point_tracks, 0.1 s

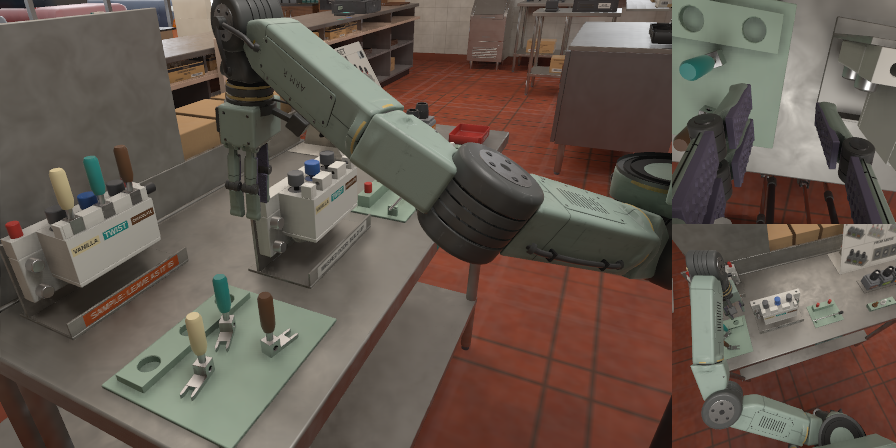R -122 -39 721, -5 87 49, 32 -45 83, 44. Base. Camera 481, -3 -88 -47
0: (250.3, 118.8, 0.662)
1: (243.1, 206.2, 0.695)
2: (262.9, 188.8, 0.748)
base: (0.000, 0.000, 0.000)

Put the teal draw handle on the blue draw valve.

0: (227.7, 144.3, 0.639)
1: (226.6, 234.8, 0.668)
2: (242.5, 214.4, 0.723)
